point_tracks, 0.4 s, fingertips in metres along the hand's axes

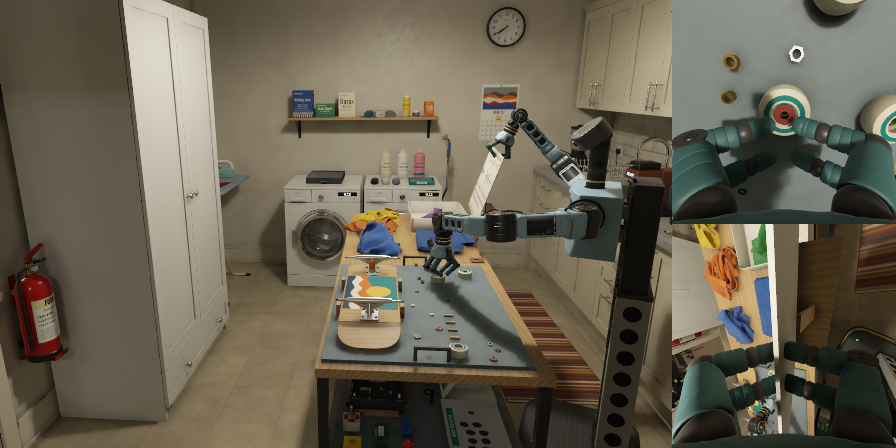R 729 -299 2302, -42 85 32, 89 45 -5, 0, tips 19 -7 107, 19 5 108, -19 6 108, -19 -7 108. L 400 201 1895, 1 96 27, 91 -12 40, 13, tips 19 14 109, 19 -15 109, -19 -15 109, -19 15 109. Base. Camera 738, -1 -96 -26
0: (506.4, 134.9, 2.265)
1: (490.7, 157.5, 2.303)
2: (494.6, 159.4, 2.302)
3 thumb: (0.019, -0.007, 0.107)
4 index: (0.019, 0.005, 0.108)
5 middle: (-0.019, 0.006, 0.108)
6 ring: (-0.019, -0.007, 0.108)
10: (441.5, 245.7, 1.863)
11: (443.7, 275.0, 1.901)
12: (436.5, 276.4, 1.888)
13 thumb: (0.019, 0.014, 0.109)
14 index: (0.019, -0.015, 0.109)
15 middle: (-0.019, -0.015, 0.109)
16 ring: (-0.019, 0.015, 0.109)
base: (0.000, 0.000, 0.000)

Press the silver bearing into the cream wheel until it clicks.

0: (506.5, 134.7, 2.264)
1: (490.8, 157.3, 2.303)
2: (494.7, 159.2, 2.302)
3 thumb: (0.019, 0.002, 0.099)
4 index: (0.019, -0.007, 0.099)
5 middle: (-0.019, -0.008, 0.097)
6 ring: (-0.019, 0.010, 0.089)
10: (441.4, 248.2, 1.865)
11: (442.1, 277.7, 1.901)
12: (437.8, 278.6, 1.893)
13 thumb: (0.019, 0.007, 0.109)
14 index: (0.019, -0.008, 0.109)
15 middle: (-0.019, -0.007, 0.109)
16 ring: (-0.019, 0.007, 0.109)
